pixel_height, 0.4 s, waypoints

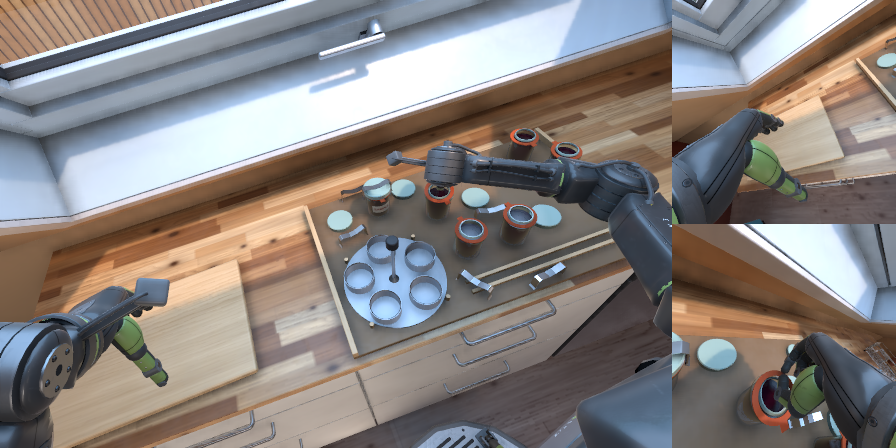R 165 621 607, 5 98 17, 39 -18 90, 0, tips 17 36 106, 19 53 107, 6 44 67, -10 41 60, -21 40 54. L -320 414 170, 0 100 0, 53 0 -85, 96, tips 15 12 123, 21 -106 124, 4 -106 125, -13 -107 122, -28 -104 102. Base. Camera 720, -12 77 63, 99 16 0

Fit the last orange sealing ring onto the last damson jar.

R442180095500500500501t500503499i501498499m500500500r500500500l500499501 L149338306500500500500t500500500 B500500500
